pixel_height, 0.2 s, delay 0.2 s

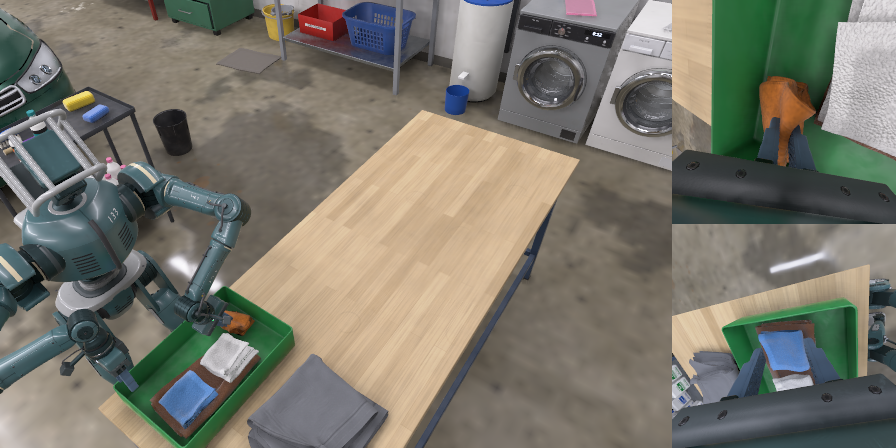R -588 1148 633, 21 96 -16, -77 26 57, 51. L -404 1296 916, 28 87 40, -50 49 -71, 12. Base. Camera 1350, -3 69 72, 100 4 0

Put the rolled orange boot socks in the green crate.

R126380202 L228321043496501504494 B500500500
